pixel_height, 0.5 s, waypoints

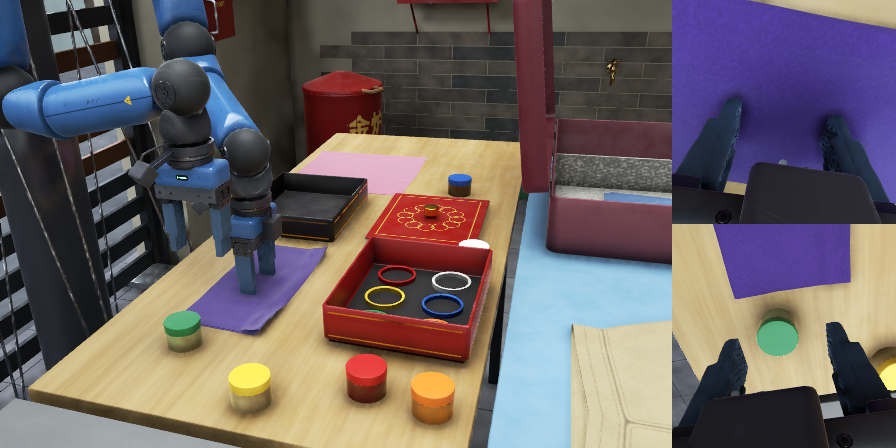R -210 382 845, -1 100 0, 95 0 -33, 63. L -153 512 982, 0 100 0, -34 0 -94, 63. Base. Camera 526, -1 39 92, 100 4 0

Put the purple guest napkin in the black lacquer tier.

R200243142501500500500 L257277011500500500477 B500500500
